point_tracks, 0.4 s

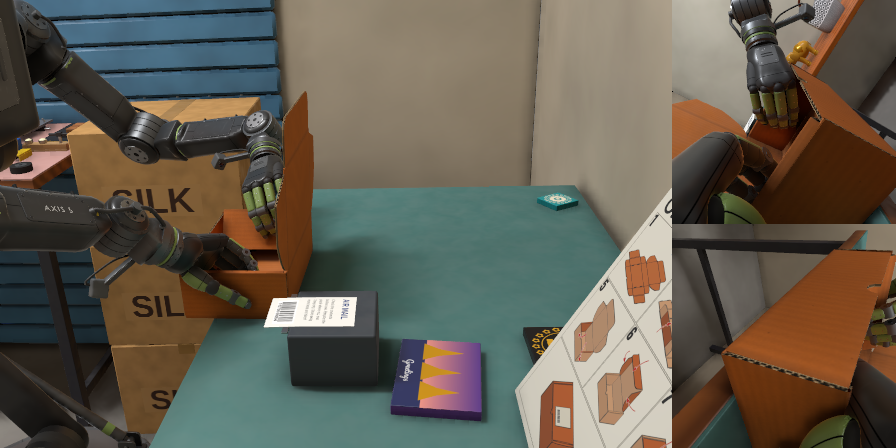R -139 114 1034, 77 63 7, 10 -22 97, 4, tips 11 34 124, 21 54 125, 3 53 125, -12 51 121, -27 53 109. L -115 10 1235, 33 94 -6, 24 -2 97, 33, tips 13 -23 124, 21 -72 125, 4 -71 125, -12 -68 122, -28 -70 110. Base. Camera 1297, -5 -93 -38
0: (179.7, 248.7, 1.025)
1: (240.8, 301.6, 1.022)
2: (244.5, 296.3, 1.045)
3: (0.011, 0.034, 0.124)
4: (0.021, 0.054, 0.125)
5: (0.003, 0.053, 0.125)
6: (-0.012, 0.051, 0.121)
7: (-0.027, 0.053, 0.109)
10: (249.2, 165.7, 1.243)
11: (275.5, 227.9, 1.261)
12: (265.9, 228.7, 1.210)
13: (0.013, -0.023, 0.124)
14: (0.021, -0.072, 0.125)
15: (0.004, -0.071, 0.125)
16: (-0.012, -0.068, 0.122)
17: (-0.028, -0.070, 0.110)
base: (0.000, 0.000, 0.000)

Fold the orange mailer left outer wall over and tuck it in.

0: (179.3, 256.9, 1.028)
1: (240.6, 309.3, 1.027)
2: (243.6, 304.8, 1.046)
3: (0.019, 0.065, 0.111)
4: (0.020, 0.042, 0.119)
5: (0.004, 0.046, 0.121)
6: (-0.012, 0.048, 0.119)
10: (251.3, 172.6, 1.217)
11: (272.0, 234.2, 1.257)
12: (267.0, 239.2, 1.224)
13: (0.015, -0.035, 0.122)
14: (0.021, -0.063, 0.124)
15: (0.004, -0.065, 0.124)
16: (-0.012, -0.064, 0.122)
17: (-0.028, -0.066, 0.110)
